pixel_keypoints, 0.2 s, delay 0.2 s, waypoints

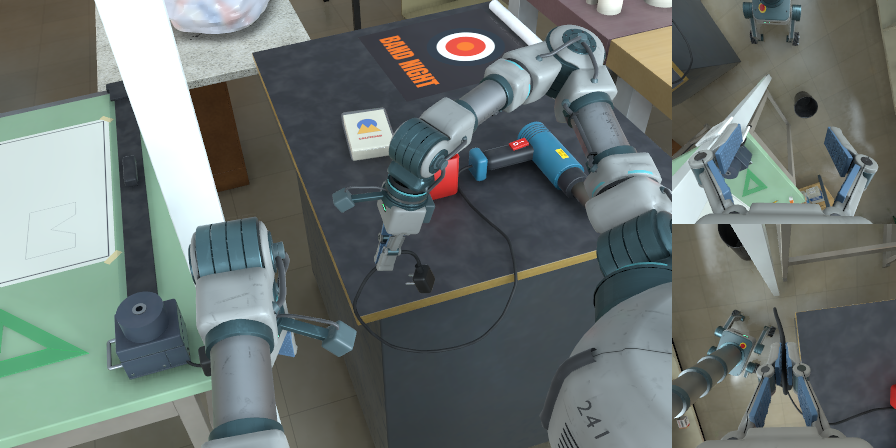R 78 56 1063, -17 74 65, -18 -67 72, 5. L -74 189 749, 9 72 68, -28 68 -68, 96. Base. Camera 1868, -9 -72 -68

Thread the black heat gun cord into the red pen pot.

R618427492591520492589508489 L416648501416814501451684501 B500500500
